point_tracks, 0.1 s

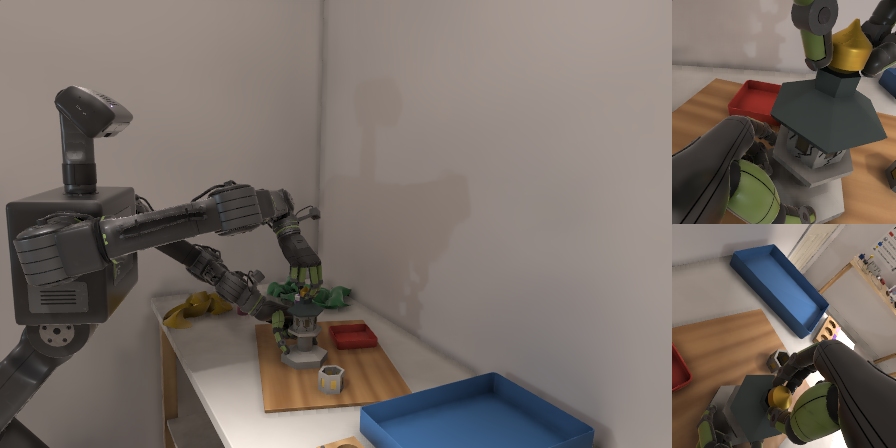R -73 161 1232, -5 98 20, 64 19 -74, 18, tips 16 31 124, 24 64 125, 6 63 124, -9 40 61, -21 40 55. L -90 300 1274, 43 83 -35, -75 11 -65, 48, tips 21 -4 124, 18 -90 125, 6 -44 73, -10 -41 64, -21 -39 58. Base. Camera 569, 3 -98 -18
0: (306.6, 241.8, 1.208)
1: (299.8, 288.3, 1.246)
2: (309.2, 292.8, 1.218)
3: (0.016, 0.031, 0.124)
4: (0.024, 0.064, 0.125)
5: (0.006, 0.063, 0.124)
6: (-0.009, 0.040, 0.061)
7: (-0.021, 0.040, 0.055)
10: (279.5, 301.3, 1.316)
11: (287.3, 348.0, 1.252)
12: (309.3, 340.7, 1.296)
13: (0.021, -0.004, 0.124)
14: (0.018, -0.090, 0.125)
15: (0.006, -0.044, 0.073)
16: (-0.010, -0.041, 0.064)
17: (-0.021, -0.039, 0.058)
base: (0.000, 0.000, 0.000)

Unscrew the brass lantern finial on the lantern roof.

0: (307.2, 241.4, 1.207)
1: (300.5, 289.3, 1.236)
2: (309.2, 291.0, 1.227)
3: (0.017, 0.052, 0.116)
4: (0.022, 0.051, 0.121)
5: (0.005, 0.055, 0.121)
6: (-0.010, 0.040, 0.059)
7: (-0.021, 0.040, 0.053)
10: (279.5, 304.6, 1.318)
11: (287.2, 351.4, 1.255)
12: (307.9, 344.7, 1.297)
13: (0.015, -0.007, 0.124)
14: (0.015, -0.087, 0.125)
15: (0.006, -0.044, 0.072)
